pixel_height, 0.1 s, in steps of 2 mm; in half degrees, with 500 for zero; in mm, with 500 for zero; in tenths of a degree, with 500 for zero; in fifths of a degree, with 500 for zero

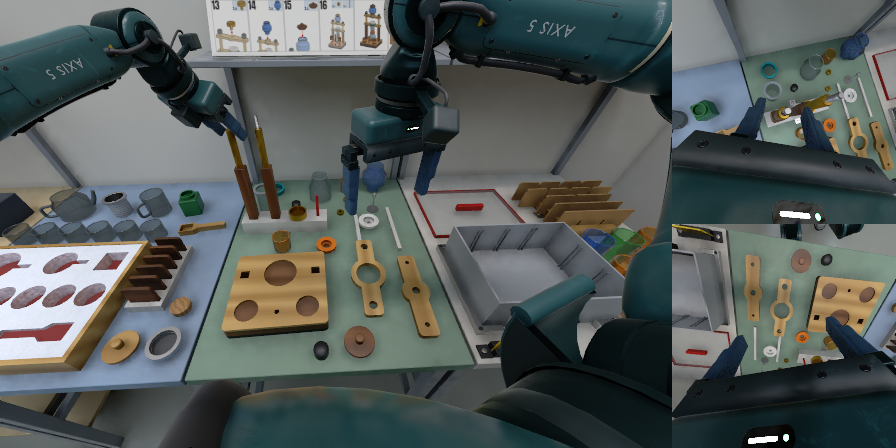R 76 215 301, 0 100 0, -92 0 -39, 110. L -225 211 526, 24 81 53, 91 0 -42, 50. Base. Head -23 42. Camera 1271, 0 67 74, 100 0 0

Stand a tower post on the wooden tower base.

L230137522 B500500500
